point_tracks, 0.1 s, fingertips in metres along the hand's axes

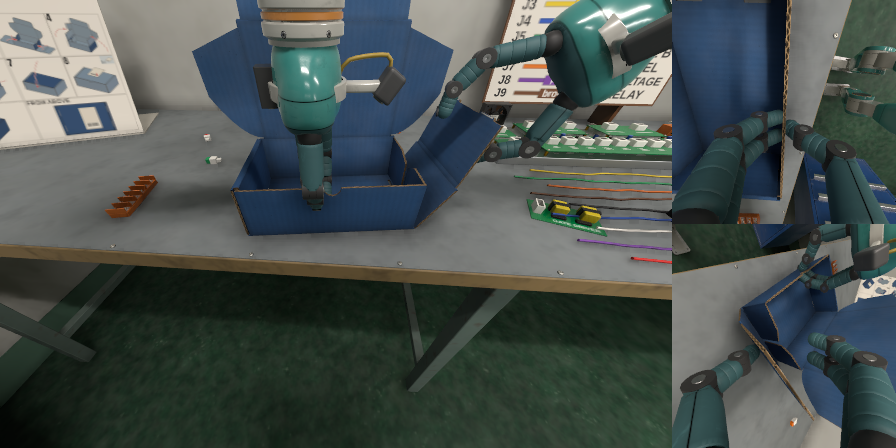R 154 -113 271, -72 39 58, -61 -75 -26, 52, tips 0 -36 146, 12 34 146, -12 34 146. L -24 -35 274, 0 71 70, 5 70 -71, 0, tips 0 7 145, 12 -7 146, -12 -7 146. Base. Head 0 42. Camera 1024, 0 -74 -67
0: (602.5, 44.9, 0.201)
1: (476.4, 154.1, 0.280)
2: (448.3, 103.0, 0.261)
3 thumb: (0.000, -0.036, 0.146)
4 index: (0.012, 0.034, 0.146)
5 middle: (-0.012, 0.034, 0.146)
10: (306.8, 81.2, 0.190)
11: (315.1, 199.8, 0.267)
12: (315.4, 189.9, 0.281)
13 thumb: (0.000, 0.007, 0.145)
14 index: (0.012, -0.007, 0.146)
15 middle: (-0.012, -0.007, 0.146)
base: (0.000, 0.000, 0.000)
head: (0.001, 0.734)

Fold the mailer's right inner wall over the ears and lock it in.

0: (578.6, 28.7, 0.193)
1: (455.0, 145.1, 0.271)
2: (425.4, 92.7, 0.253)
3 thumb: (0.000, -0.034, 0.145)
10: (307.1, 82.2, 0.191)
11: (315.3, 200.3, 0.268)
12: (315.6, 190.3, 0.282)
13 thumb: (0.000, -0.017, 0.130)
14 index: (0.012, 0.013, 0.136)
15 middle: (-0.012, 0.012, 0.136)
head: (0.002, 0.734)
